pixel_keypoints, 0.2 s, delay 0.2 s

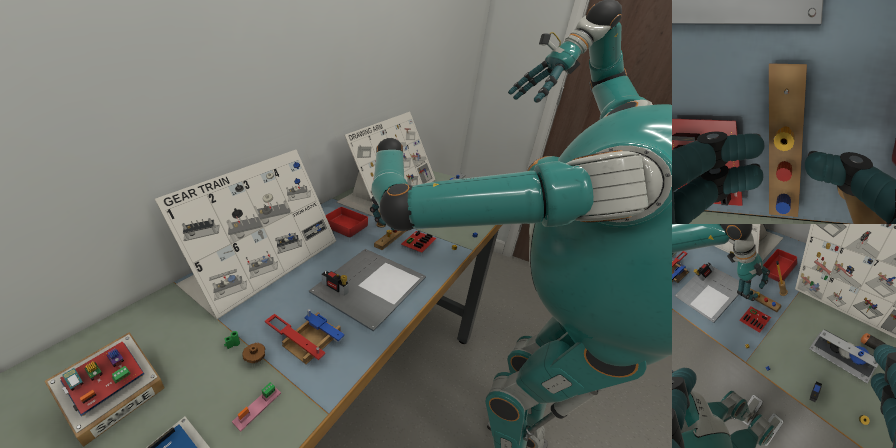R 527 -358 946, -61 70 37, 6 -43 90, 126, tips 0 -75 146, 12 74 147, -12 74 147. L 164 9 1043, 8 89 46, -73 -26 63, 26, tips 0 22 129, 12 -21 130, -12 -21 131. Base. Camera 589, -2 -86 -51

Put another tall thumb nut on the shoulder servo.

R726249500701309499678303500 L552450502547502499558507505t500500500i500500500m500500500
